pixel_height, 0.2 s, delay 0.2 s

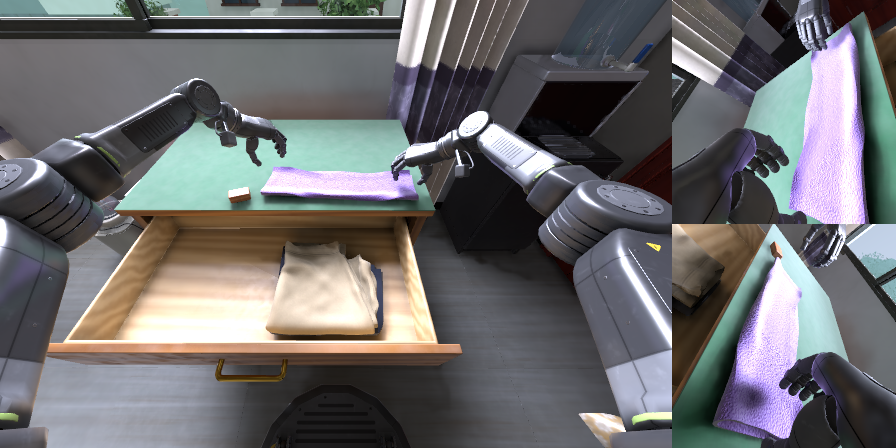R 225 441 561, -1 97 25, -95 -8 29, 57, tips 15 11 124, 21 83 125, 4 83 125, -12 83 121, -28 86 109. L -191 367 565, -2 98 22, -84 10 -54, 54, tips 15 -12 124, 21 -82 125, 4 -82 125, -13 -82 121, -27 -84 109. Base. Head 0 39. Camera 633, 0 76 65, 100 0 0

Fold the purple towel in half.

R406181180500500500499t500500500i500500500m500500500r500500500 L269156266500500500499t500500500i500501500m500500500r500501500l500500500
